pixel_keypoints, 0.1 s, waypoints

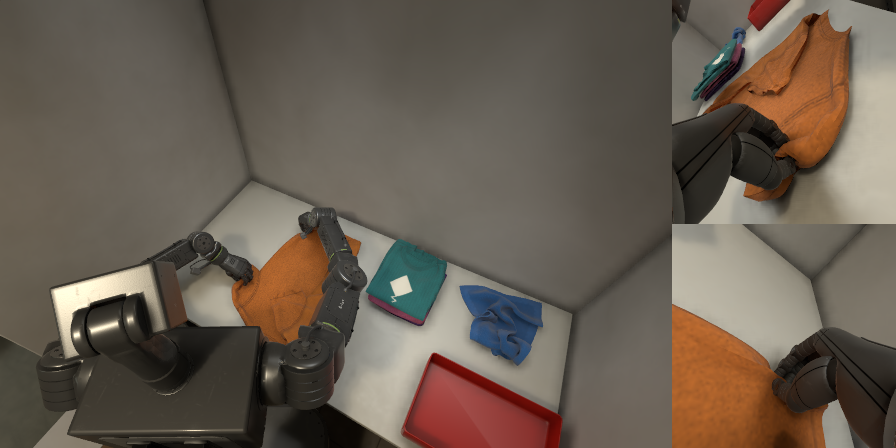R -109 30 1329, -1 61 79, -59 -64 49, 0, tips 14 38 101, 17 49 104, 3 50 104, -11 48 102, -23 50 92. L -317 194 1201, 5 63 78, -96 -18 20, 2, tips 14 -37 101, 18 -51 104, 3 -51 104, -11 -50 102, -23 -51 92. Base. Camera 1069, -1 -62 -78

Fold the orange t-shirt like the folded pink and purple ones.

R469481500472514500469509500t500508497i500491497m500496499r500500500l500500500 L397556500405584499407585501t501490496i499509497m500503499r500502500l500501500 B500500500
